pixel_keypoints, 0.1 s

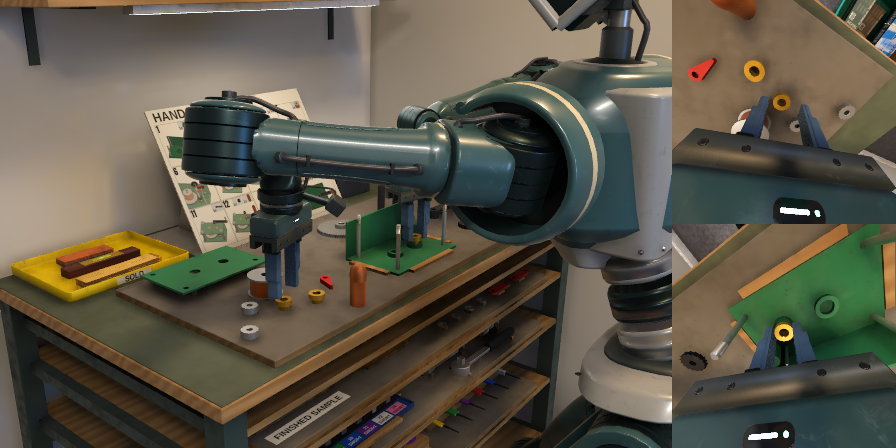R 150 16 1363, 1 95 32, -82 19 -54, 24. L -81 93 1104, 0 95 31, -43 28 -86, 42. Base. Camera 490, 0 -95 -32

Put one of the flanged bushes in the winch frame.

R579423501581513496573516506 L445477500 B500500500
